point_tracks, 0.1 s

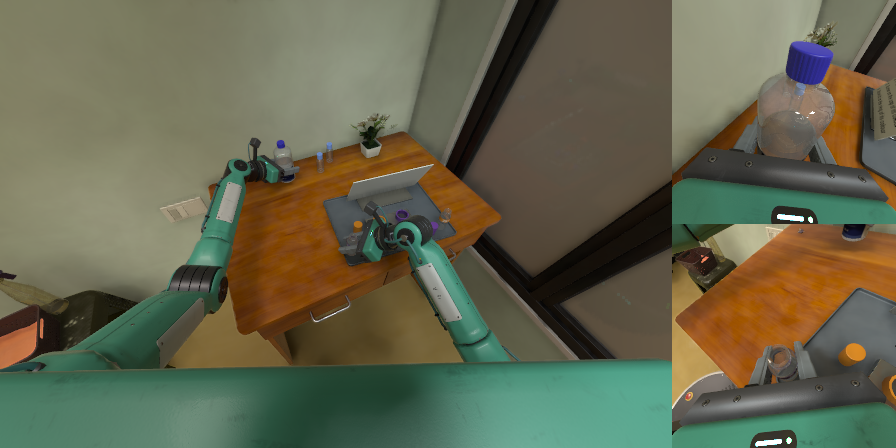R 29 59 706, -71 19 68, 35 -73 58, 30. L -170 -215 906, 64 -29 71, 72 55 -42, 60. Base. Head -1 52. Camera 664, 0 -62 -79
0: (380.1, 237.4, 0.625)
1: (342.1, 250.7, 0.692)
2: (347.9, 237.0, 0.721)
10: (260.8, 168.9, 0.821)
11: (295.9, 169.4, 0.889)
12: (281.9, 159.5, 0.923)
base: (0.000, 0.000, 0.000)
head: (-0.019, 0.903)

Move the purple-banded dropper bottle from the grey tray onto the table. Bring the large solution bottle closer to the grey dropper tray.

0: (364.1, 239.6, 0.614)
1: (327.1, 256.0, 0.675)
2: (331.2, 242.5, 0.703)
10: (264.7, 175.8, 0.797)
11: (301.4, 177.8, 0.857)
12: (289.7, 166.9, 0.893)
base: (0.000, 0.000, -0.001)
